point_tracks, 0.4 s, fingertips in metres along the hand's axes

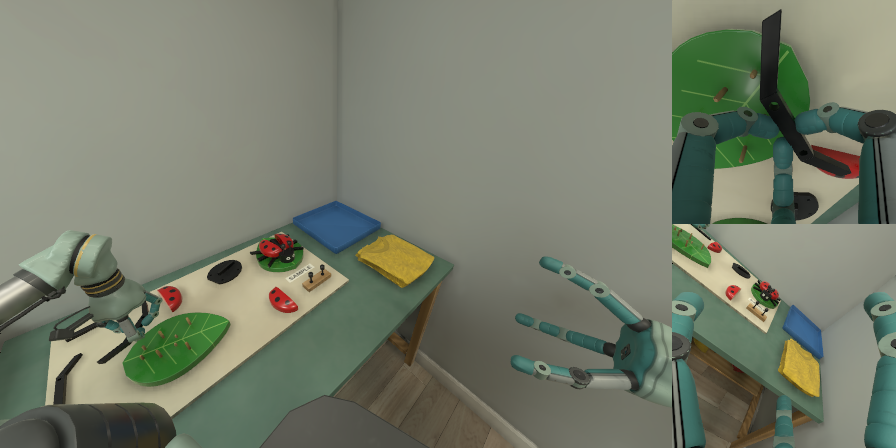R 294 136 334, -75 -24 62, 63 -55 55, 142, tips 0 -82 147, 71 41 147, -71 41 147. L -473 256 543, -1 84 54, -99 8 -13, 15, tips 0 19 132, 11 -7 132, -13 -8 131. Base. Camera 585, 0 -85 -53
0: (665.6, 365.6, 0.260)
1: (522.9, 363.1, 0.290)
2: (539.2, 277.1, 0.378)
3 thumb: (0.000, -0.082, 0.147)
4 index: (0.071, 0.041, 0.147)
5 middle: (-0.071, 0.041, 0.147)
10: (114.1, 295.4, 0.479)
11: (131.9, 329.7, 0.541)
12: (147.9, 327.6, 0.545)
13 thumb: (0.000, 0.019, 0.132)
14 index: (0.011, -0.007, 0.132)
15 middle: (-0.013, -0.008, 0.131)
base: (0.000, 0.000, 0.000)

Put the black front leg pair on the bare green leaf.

0: (665.7, 365.8, 0.260)
1: (522.9, 363.2, 0.290)
2: (539.3, 277.2, 0.378)
10: (134.4, 304.3, 0.475)
11: (153.3, 338.7, 0.535)
12: (163.4, 334.9, 0.543)
13 thumb: (0.000, 0.015, 0.130)
14 index: (0.009, -0.003, 0.130)
15 middle: (-0.013, -0.006, 0.131)
